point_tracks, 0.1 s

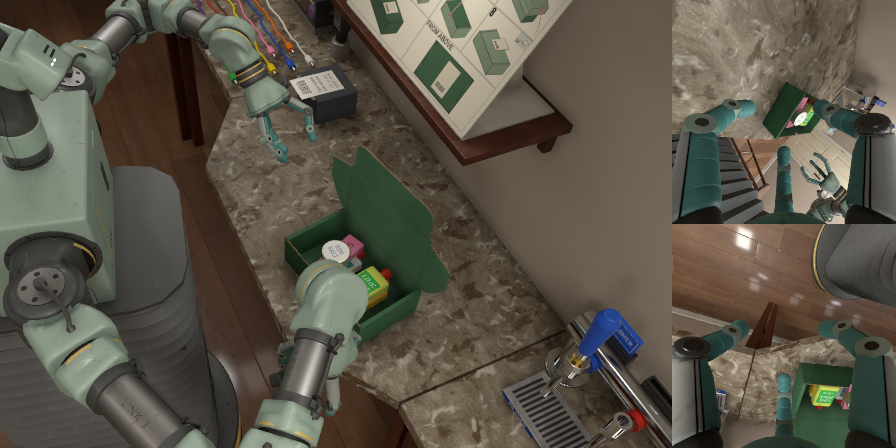R -22 242 1009, -7 64 77, -24 -76 61, 87, tips 0 -52 147, 45 26 147, -44 26 147. L -91 -159 1317, 47 83 32, 88 -46 -10, 73, tips 0 45 146, 38 -22 147, -38 -22 146. Base. Camera 1075, 7 -63 -77
0: (325.6, 338.6, 0.917)
1: (329.1, 408.2, 0.977)
2: (313.8, 346.5, 1.042)
3: (0.000, -0.052, 0.147)
4: (0.045, 0.026, 0.147)
5: (-0.044, 0.026, 0.147)
10: (261.6, 93.8, 1.279)
11: (310.8, 134.9, 1.313)
12: (271.1, 156.3, 1.322)
13: (0.000, 0.045, 0.146)
14: (0.038, -0.022, 0.147)
15: (-0.038, -0.022, 0.146)
base: (0.000, 0.000, 0.000)

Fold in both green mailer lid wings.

0: (325.8, 339.3, 0.917)
1: (329.3, 408.9, 0.976)
2: (314.0, 347.1, 1.041)
5: (-0.045, 0.026, 0.147)
10: (261.8, 94.1, 1.279)
11: (311.1, 135.2, 1.312)
12: (271.2, 156.7, 1.322)
15: (-0.039, -0.022, 0.146)
base: (0.006, -0.059, 0.098)
